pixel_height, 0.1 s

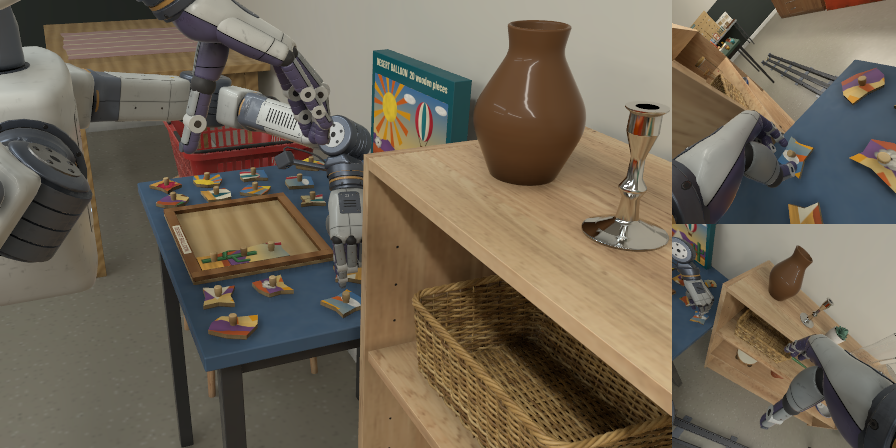R -78 206 652, 0 100 0, 93 0 37, 96, tips 15 -12 123, 21 106 124, 4 106 125, -13 107 122, -28 104 102. L 10 568 1045, -1 100 0, -12 0 99, 14, tips 15 -26 124, 15 -67 125, 7 -44 74, -10 -40 66, -21 -39 60. Camera 624, 0 42 91, 100 0 0

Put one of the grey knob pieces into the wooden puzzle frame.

R250132419500500500500t500500500i500500500r500500500 L345280048500500499499t500500500i500500500m500500500r500500500l500500500
